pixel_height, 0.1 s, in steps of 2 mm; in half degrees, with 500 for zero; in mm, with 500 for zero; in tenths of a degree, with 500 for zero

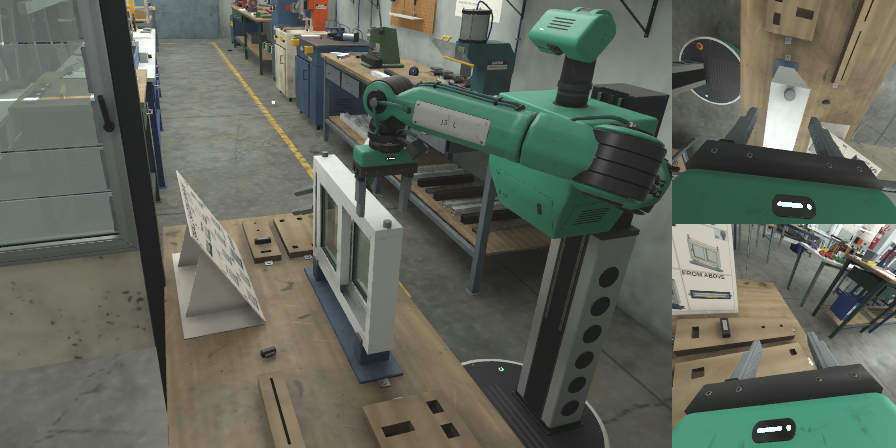R -107 660 1499, -91 35 23, 4 -47 88, 67. L 97 404 900, 0 100 0, -96 0 -30, 76. Base. Camera 1577, 1 44 90, 100 -2 0

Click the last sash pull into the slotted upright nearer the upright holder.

R293203455487513493500 L381207586500500500500 B500500500
